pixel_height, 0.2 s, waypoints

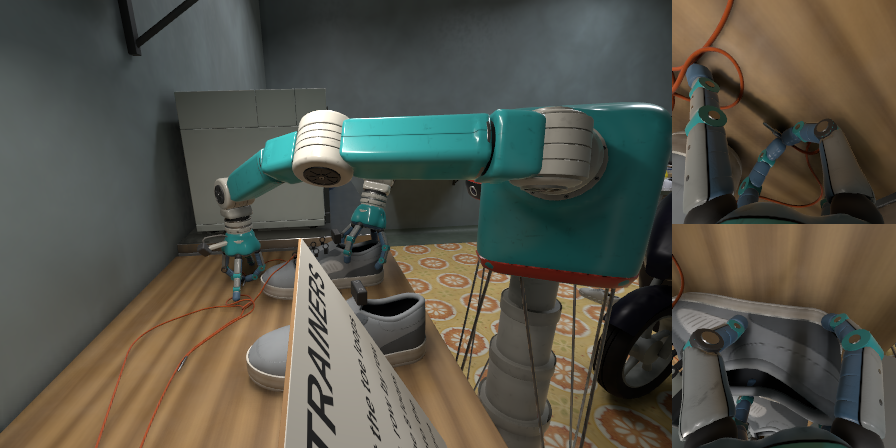R 46 310 698, -26 92 -31, 81 3 -59, 92, tips 0 -57 123, 59 0 123, 0 48 123, -54 0 123. L -225 357 694, 0 100 -1, -100 -1 -7, 0, tips 0 6 112, 90 0 114, 0 -7 112, -90 0 114. Base. Camera 364, -1 30 95, 100 3 0

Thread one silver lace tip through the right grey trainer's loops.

R359259053499500499485t500538494i454491491m499461489r548491486 L243276017t500492494i502500498m500512491r498500498 B500500500
